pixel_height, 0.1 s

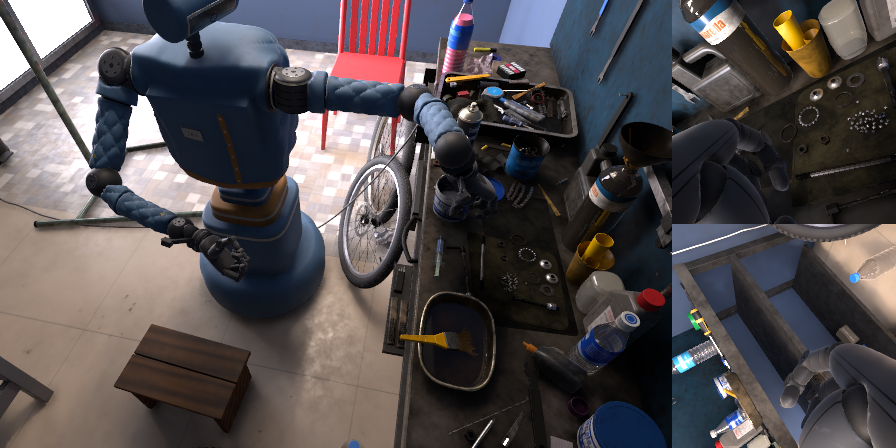R -234 853 617, 83 -53 -19, 36 76 -54, 20, tips 17 21 108, 26 72 109, 6 44 75, -13 40 67. L 308 741 650, -14 99 1, -97 -14 -20, 11, tips 17 -28 107, 26 -65 109, 6 -44 75, -13 -40 67. Camera 876, 0 76 65, 100 0 0

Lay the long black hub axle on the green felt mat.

done
